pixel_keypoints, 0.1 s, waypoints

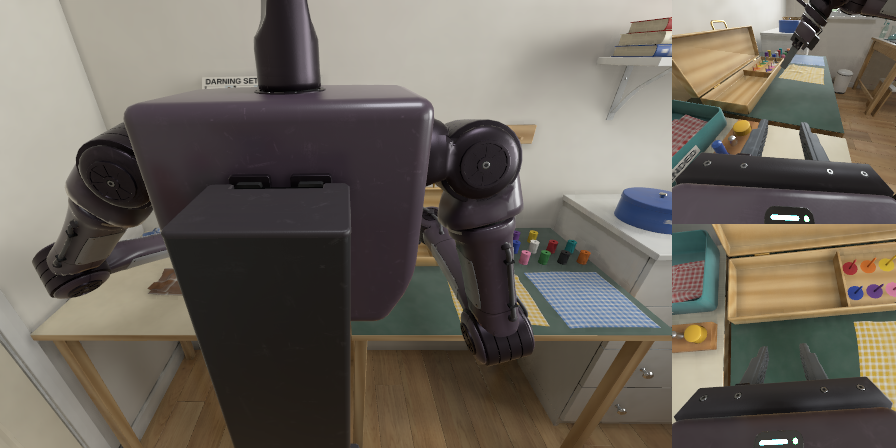R 191 77 972, 3 49 87, 100 -1 -3, 44. L -113 105 926, 93 19 31, 17 52 -83, 44. Base. Camera 1482, -2 -88 -48

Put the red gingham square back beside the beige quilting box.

R565508500549535500569535499 L422539499462560504461542496 B503526500
